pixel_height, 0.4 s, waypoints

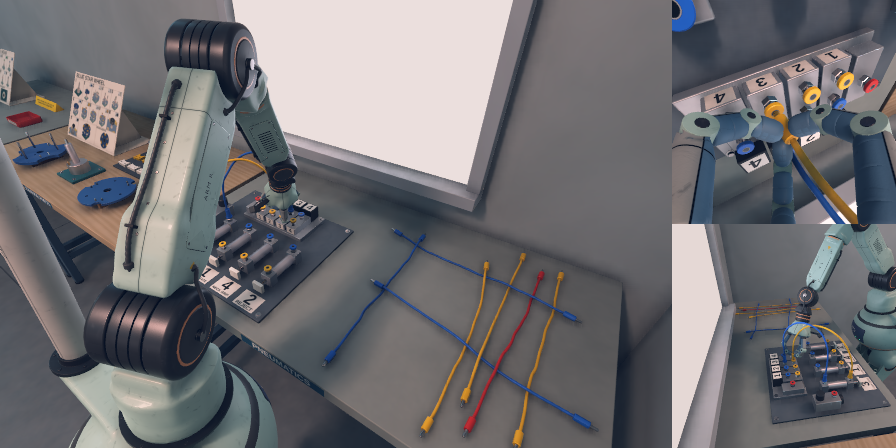R -167 611 879, -12 88 47, -22 -48 85, 8, tips 0 -10 129, 12 6 132, -12 5 132. Base. Camera 693, 0 60 80, 100 1 0

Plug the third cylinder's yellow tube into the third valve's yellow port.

R281211075500500500492t500505497i486494491m514494490 B500500500
